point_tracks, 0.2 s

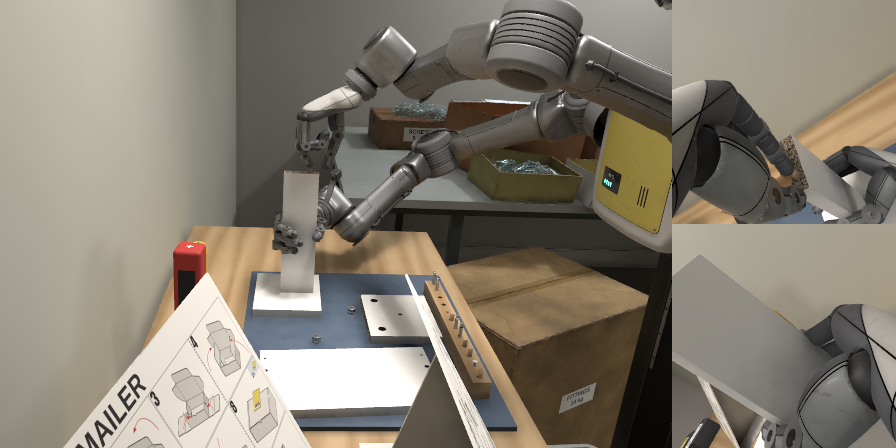R -61 25 1173, 27 38 -89, -96 5 -27, 22, tips 15 28 131, 26 71 132, 7 60 133, -11 68 128. L -35 -117 1155, -9 94 32, 99 4 13, 4, tips 16 -35 135, 17 -64 135, 7 -47 80, -11 -43 71. Base. Camera 590, 6 -94 -35
0: (290.1, 213.0, 1.279)
1: (313.6, 235.6, 1.178)
2: (292.0, 236.8, 1.167)
3: (0.015, 0.028, 0.131)
4: (0.026, 0.071, 0.132)
5: (0.007, 0.060, 0.133)
6: (-0.011, 0.068, 0.128)
10: (321.1, 95.3, 1.116)
11: (322.6, 160.5, 1.156)
12: (309.6, 159.8, 1.153)
13: (0.016, -0.035, 0.135)
14: (0.017, -0.064, 0.135)
15: (0.007, -0.047, 0.080)
16: (-0.011, -0.043, 0.071)
base: (0.000, 0.000, 0.000)

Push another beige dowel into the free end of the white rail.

0: (289.8, 213.9, 1.279)
1: (309.4, 236.8, 1.177)
2: (295.4, 237.6, 1.170)
3: (0.008, 0.067, 0.116)
4: (0.024, 0.059, 0.130)
5: (0.006, 0.055, 0.130)
6: (-0.011, 0.063, 0.127)
10: (319.2, 106.6, 1.124)
11: (323.5, 171.0, 1.164)
12: (309.2, 170.7, 1.161)
14: (0.016, -0.069, 0.137)
15: (0.007, -0.047, 0.079)
16: (-0.011, -0.044, 0.071)
